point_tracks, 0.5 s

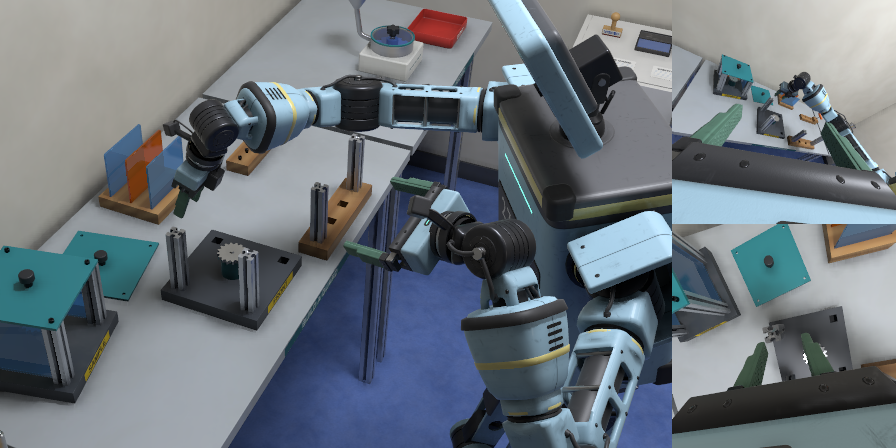R -289 -41 1802, -34 65 68, 38 -56 73, 48. L 58 -11 1300, -70 -20 69, 56 -75 35, 110. Base. Camera 1325, 3 -78 -62
0: (201.2, 158.7, 1.720)
1: (177.6, 211.5, 1.777)
2: (195.0, 192.4, 1.827)
10: (443.0, 233.0, 1.217)
11: (400.9, 181.2, 1.322)
12: (350.7, 250.7, 1.277)
base: (0.000, 0.000, 0.000)

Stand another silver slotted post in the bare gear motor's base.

0: (256.6, 145.6, 1.763)
1: (231.5, 198.6, 1.818)
2: (248.7, 178.8, 1.872)
10: (443.1, 232.6, 1.218)
11: (401.0, 181.0, 1.323)
12: (350.8, 250.4, 1.277)
